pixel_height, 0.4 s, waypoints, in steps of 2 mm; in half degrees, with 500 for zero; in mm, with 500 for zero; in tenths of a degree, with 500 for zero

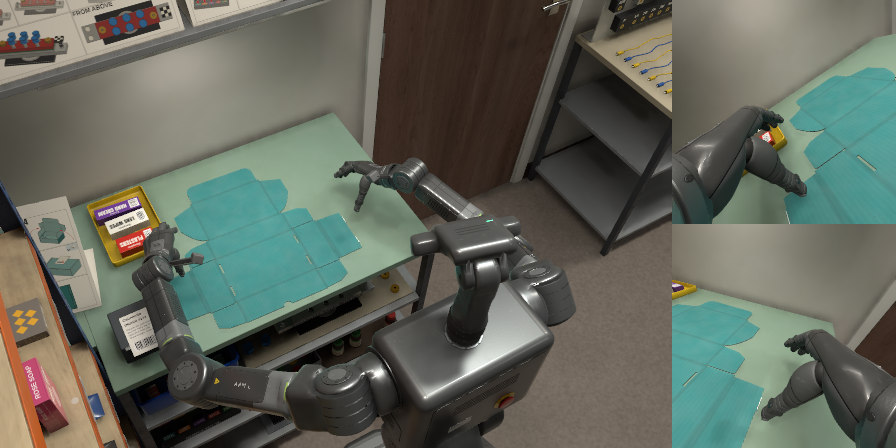R 57 1418 1240, -50 87 -7, -43 -17 89, 96, tips 15 -12 123, 21 106 124, 4 106 125, -13 107 122, -28 104 102. L -385 1424 1034, 10 92 38, 27 34 -90, 96, tips 15 12 123, 21 -106 124, 4 -106 125, -13 -107 122, -28 -104 102. Base. Camera 2360, 1 78 62, 100 -2 0

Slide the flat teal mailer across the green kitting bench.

R317192476534479484500t500500500r500500500 L176250468 B500500500
